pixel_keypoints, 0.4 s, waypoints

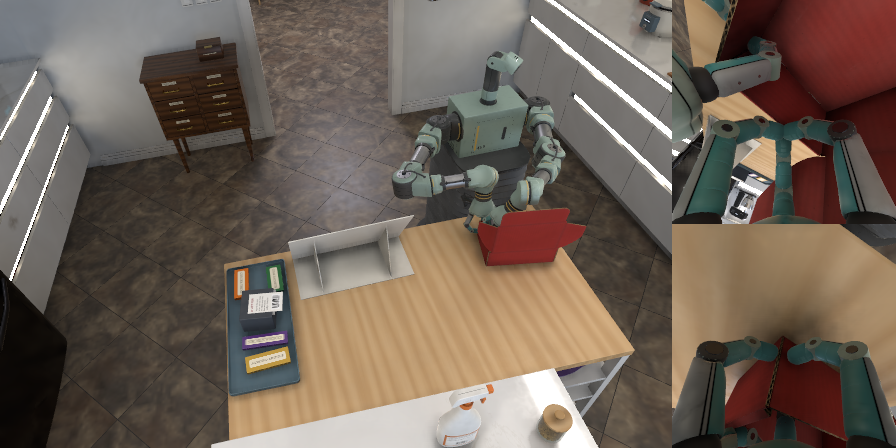R 551 31 1784, 10 84 54, 99 -14 2, 9, tips 0 -16 132, 12 7 128, -5 6 132. L 537 49 1681, -37 64 67, 90 44 7, 0, tips 0 6 132, 6 -4 132, -6 -4 133. Base. Camera 1370, -8 -69 -72

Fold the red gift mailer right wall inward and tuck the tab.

R644471501641512501645511501t500515490i484491487m522489477 L668487500650521500645517500t500493495i492505494m509506492 B500500500
